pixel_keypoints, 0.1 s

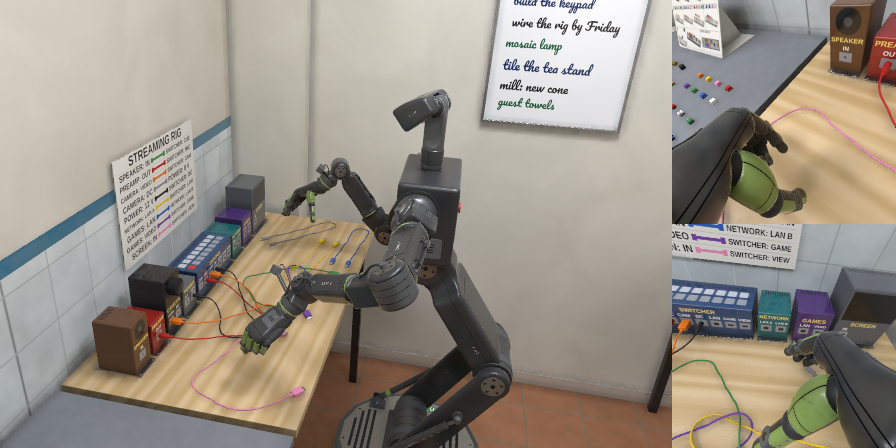R -132 -29 2077, -25 97 -2, -87 -22 44, 96, tips 15 -12 123, 21 106 124, 4 106 125, -13 107 122, -28 104 102. L -212 317 1530, -28 72 63, 73 -26 63, 31, tips 15 -13 125, 15 -74 126, 7 -43 74, -10 -40 66, -22 -40 59. Base. Camera 1826, 4 -91 -42

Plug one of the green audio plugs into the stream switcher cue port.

R471437500476492500448481500t500500500r500500500l500500500 L430630513430668512415676519t500495500i500501500m500500499r500500500l500500500 B500500500
